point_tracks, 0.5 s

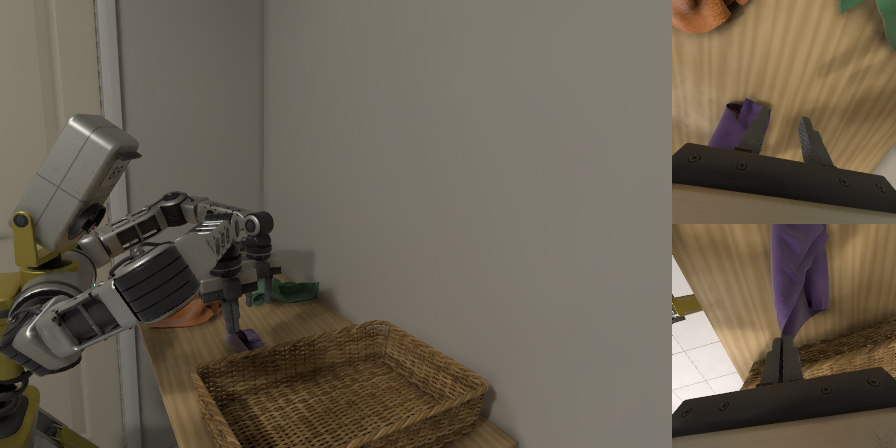R -214 211 926, 5 97 26, 87 -17 46, 2. L -207 203 1196, -4 98 20, 87 -7 48, 40. Base. Camera 532, 4 -98 -21
0: (225.0, 270.5, 0.895)
1: (226.4, 326.4, 0.921)
2: (236.7, 323.6, 0.931)
10: (257.5, 255.9, 1.171)
11: (268.0, 297.6, 1.210)
12: (246.5, 300.9, 1.181)
base: (0.000, 0.000, 0.000)

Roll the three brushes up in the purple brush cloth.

0: (208.6, 281.7, 0.883)
1: (209.4, 338.2, 0.908)
2: (219.4, 335.6, 0.917)
10: (238.9, 252.9, 1.157)
11: (250.1, 295.1, 1.196)
12: (227.8, 298.4, 1.167)
